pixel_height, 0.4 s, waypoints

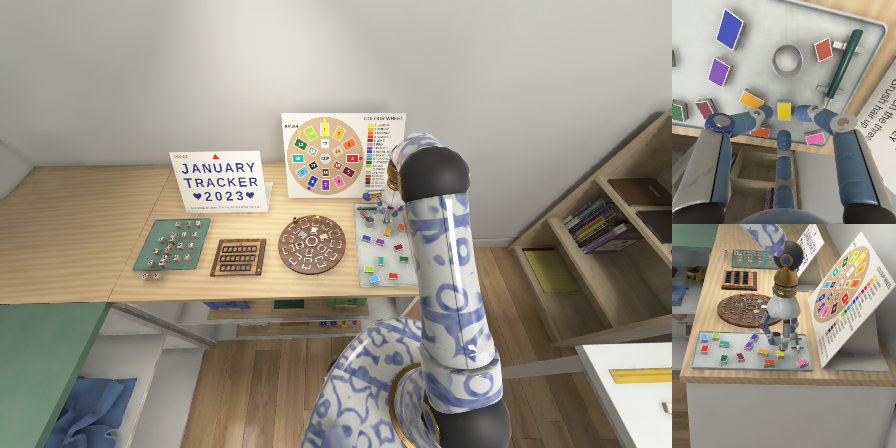R 181 695 518, 0 100 -1, 31 1 95, 29, tips 0 -23 147, 19 11 147, -19 11 147. Base. Camera 745, 0 82 57, 100 0 0

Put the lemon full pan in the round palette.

R390215038500501500501t500500500i500500500m500500500 B500500500
